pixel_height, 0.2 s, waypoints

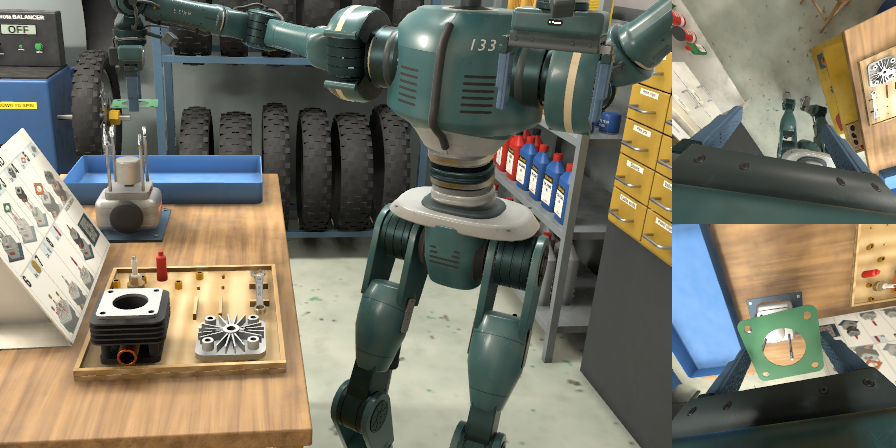R -424 315 1513, 1 100 -1, 20 -1 -98, 95. L 284 178 915, 0 100 0, -86 0 51, 110. Base. Camera 617, 1 36 93, 100 -3 0

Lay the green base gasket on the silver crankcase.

R131096307500508500497 L547105440 B500500500
